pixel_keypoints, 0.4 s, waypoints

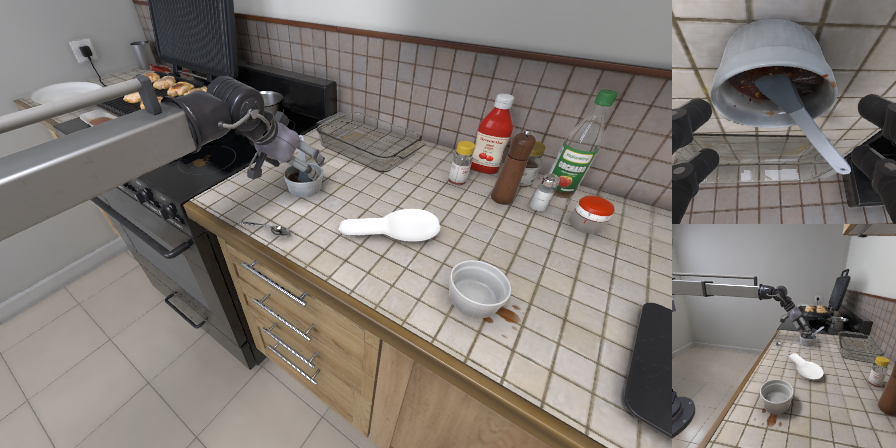R -91 -144 768, 30 22 93, -86 -35 36, 91, tips 18 -52 147, 18 54 147, -18 54 147, -18 -53 146. Camera 476, -2 -75 -66

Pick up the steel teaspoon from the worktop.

R417385455458436464434407457t500509499i500481488m500480487r500520487
